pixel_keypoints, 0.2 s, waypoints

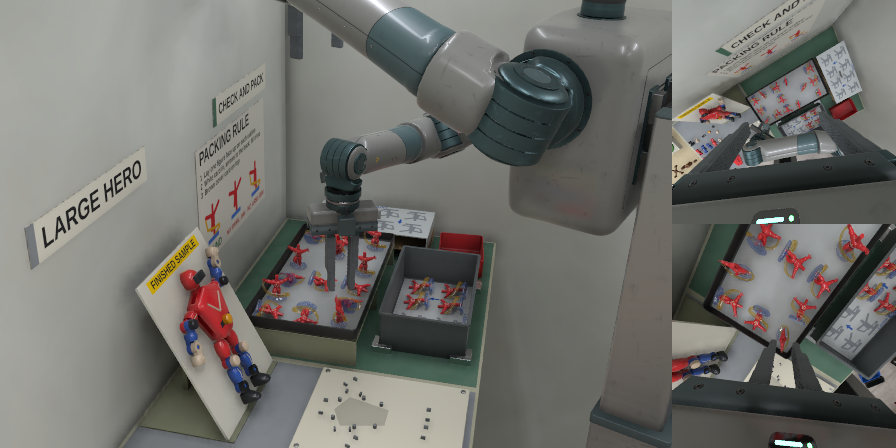R 10 116 1544, -2 91 42, 98 -7 20, 28. L -37 -352 1550, -2 91 41, 57 -33 76, 128. Base. Camera 907, 2 -91 -41

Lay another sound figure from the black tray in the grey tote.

R504504499490587499514584499 L481145500502226500458244500 B500500500
